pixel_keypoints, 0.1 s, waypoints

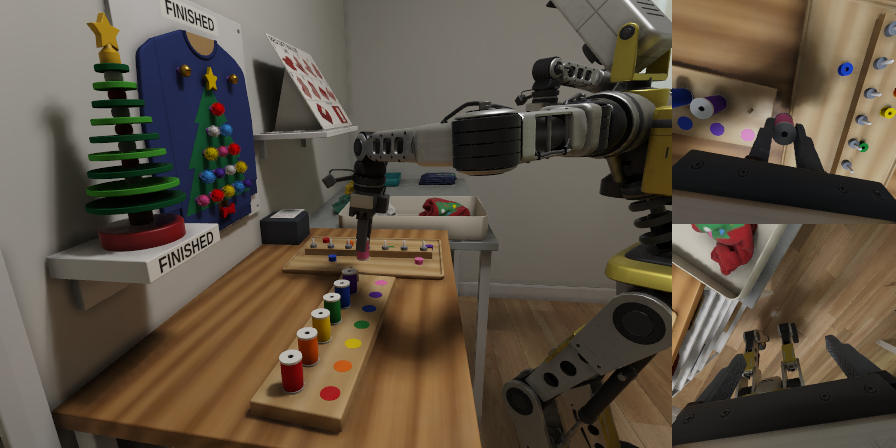R 600 -230 1114, 5 96 27, 82 -20 54, 110. L 60 42 835, -7 95 31, 30 -27 91, 27. Base. Camera 356, -5 -96 -27

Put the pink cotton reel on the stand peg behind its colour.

R706318500 L527449456524528453520536461 B500500500
